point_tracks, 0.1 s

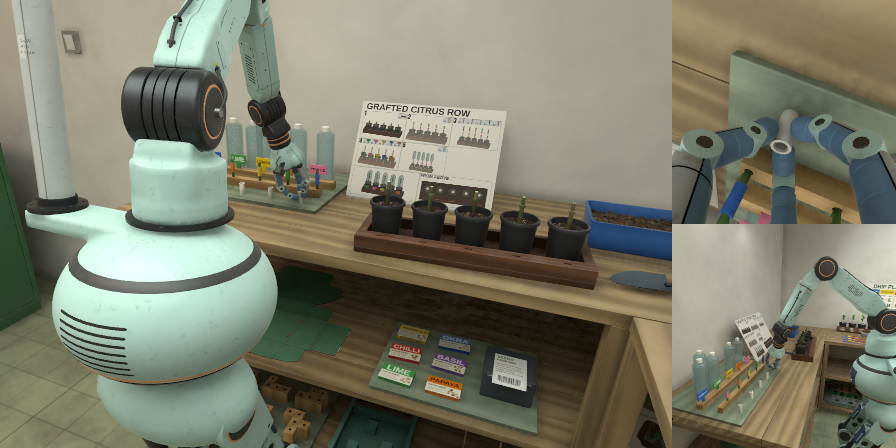R -102 -87 1307, 29 82 50, -79 -9 61, 12, tips 0 -13 147, 12 7 147, -12 7 147. Base. Camera 474, 2 -92 -39
0: (283.8, 153.9, 1.247)
1: (302.8, 192.3, 1.297)
2: (294.4, 191.7, 1.316)
3: (0.000, -0.013, 0.147)
4: (0.012, 0.007, 0.147)
5: (-0.012, 0.007, 0.147)
base: (0.000, 0.000, 0.000)

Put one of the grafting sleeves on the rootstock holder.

0: (283.8, 152.1, 1.245)
1: (301.3, 190.5, 1.299)
2: (295.9, 190.1, 1.311)
3: (0.000, -0.007, 0.144)
4: (0.005, 0.003, 0.143)
5: (-0.007, 0.004, 0.143)
